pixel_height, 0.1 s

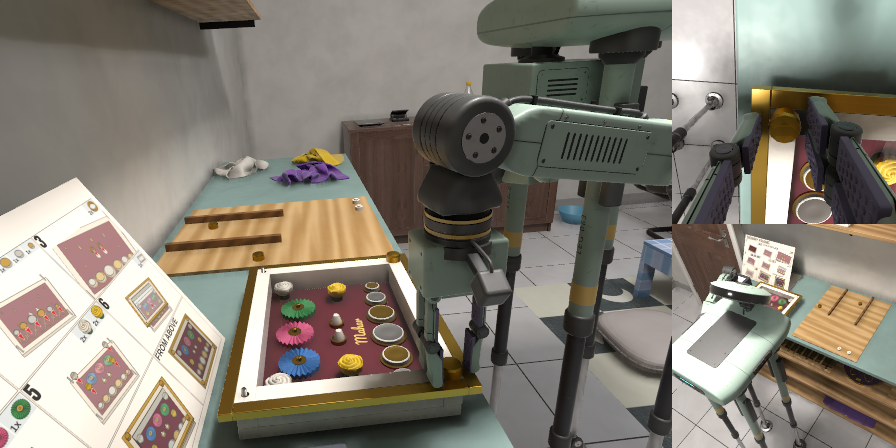R 110 310 395, 0 100 1, -99 1 -15, 34. Base. Camera 383, -2 35 94, 100 5 0

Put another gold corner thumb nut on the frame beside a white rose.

R450355074500500500502 B500500500
